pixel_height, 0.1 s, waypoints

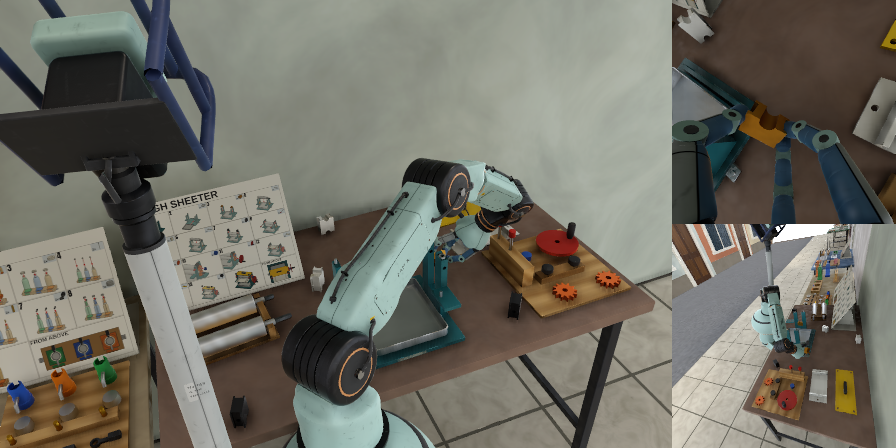R 204 912 1134, -59 78 21, 79 51 34, 26, tips 0 -52 147, 6 1 146, -5 2 147. Base. Camera 978, -5 57 82, 100 10 0

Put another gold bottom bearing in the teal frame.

R445254065519496502504t500512499i482492489m519490487 B499500500
